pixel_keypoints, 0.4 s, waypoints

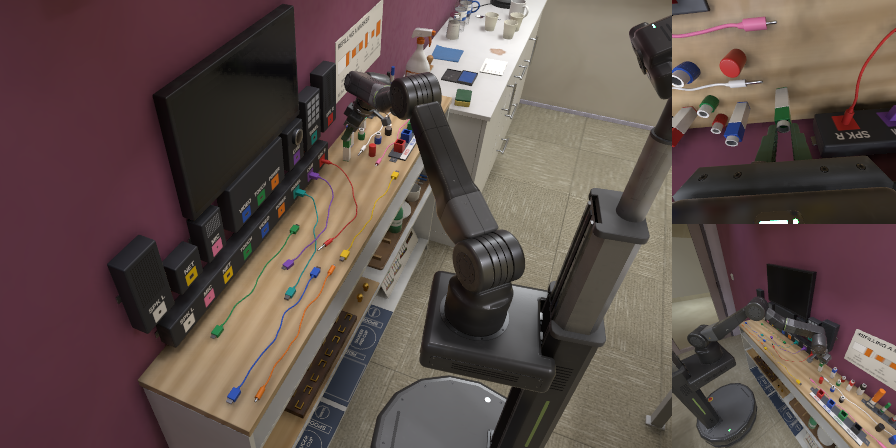R 36 -297 1839, -39 55 74, -42 61 -67, 18. Base. Camera 1113, 0 -74 -67

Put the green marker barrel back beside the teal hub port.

R525327498512362496508368500 B500500500
